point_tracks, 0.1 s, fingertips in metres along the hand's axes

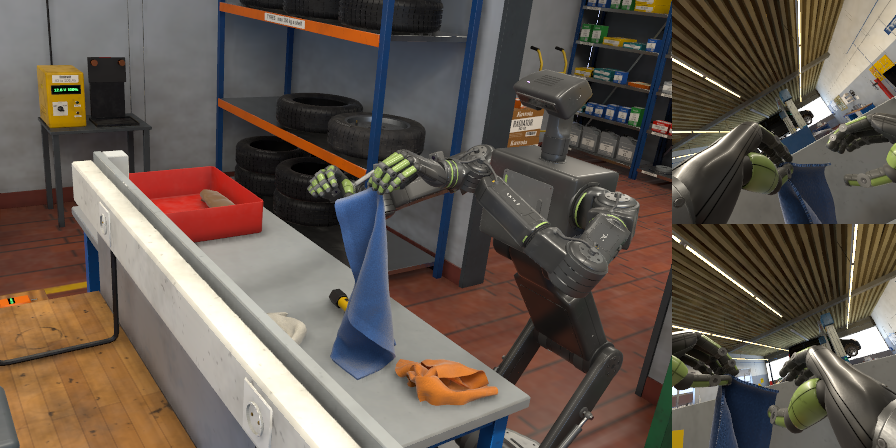R 10 -62 1426, 14 47 -87, -60 -66 -45, 45, tips 15 18 124, 21 77 125, 4 79 125, -12 78 122, -27 80 109. L 85 -75 1362, -82 57 -8, 43 69 58, 0, tips 16 -44 122, 21 -59 126, 4 -57 125, -13 -52 122, -28 -54 109. Base. Camera 1670, 8 -93 -36
0: (332.3, 171.6, 1.530)
1: (348.5, 204.5, 1.440)
2: (330.6, 184.0, 1.411)
3 thumb: (0.015, 0.018, 0.124)
4 index: (0.021, 0.077, 0.125)
5 middle: (0.004, 0.079, 0.125)
6 ring: (-0.012, 0.078, 0.122)
7 little: (-0.027, 0.080, 0.109)
10: (423.7, 153.4, 1.371)
11: (378.4, 189.8, 1.368)
12: (374.6, 182.7, 1.356)
13 thumb: (0.016, -0.044, 0.122)
14 index: (0.021, -0.059, 0.126)
15 middle: (0.004, -0.057, 0.125)
16 ring: (-0.013, -0.052, 0.122)
17 little: (-0.028, -0.054, 0.109)
base: (0.000, 0.000, 0.000)

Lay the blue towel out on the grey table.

0: (333.4, 174.4, 1.516)
1: (349.4, 207.5, 1.426)
2: (332.0, 187.6, 1.398)
3 thumb: (0.015, 0.019, 0.124)
4 index: (0.021, 0.076, 0.125)
5 middle: (0.004, 0.077, 0.125)
6 ring: (-0.012, 0.077, 0.122)
7 little: (-0.027, 0.079, 0.109)
10: (423.8, 153.4, 1.371)
11: (378.5, 189.8, 1.368)
12: (374.7, 182.7, 1.356)
13 thumb: (0.018, -0.062, 0.114)
14 index: (0.020, -0.044, 0.120)
15 middle: (0.004, -0.052, 0.122)
17 little: (-0.028, -0.055, 0.109)
